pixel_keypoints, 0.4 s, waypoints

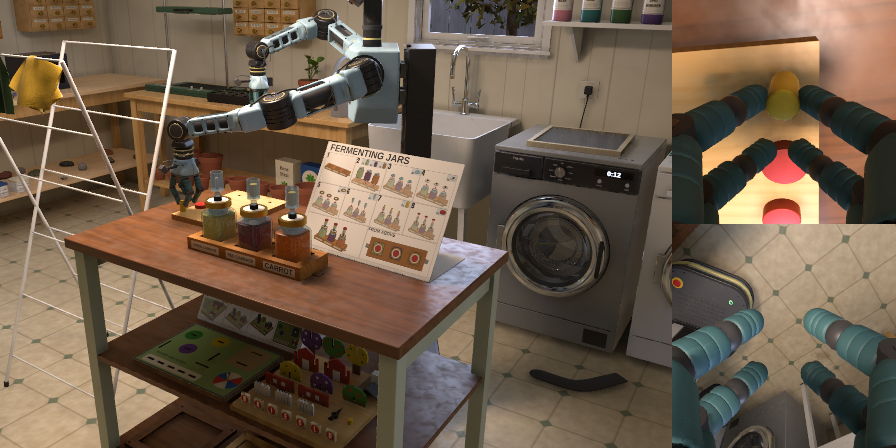R -287 -424 2499, 0 94 34, -32 -32 89, 22, tips 19 -19 131, 19 19 131, -19 19 131, -19 -19 131. L -457 -74 2037, -1 94 34, -78 -22 59, 15, tips 19 15 131, 19 -16 131, -19 -12 129, -19 10 129. Base. Camera 678, 1 -94 -34

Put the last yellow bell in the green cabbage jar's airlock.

R422282500424332498422329502t500499500i500500500m500500500r500500500 L351370472351428471356430474t500494498i500512495m500506498r500494498 B500500500
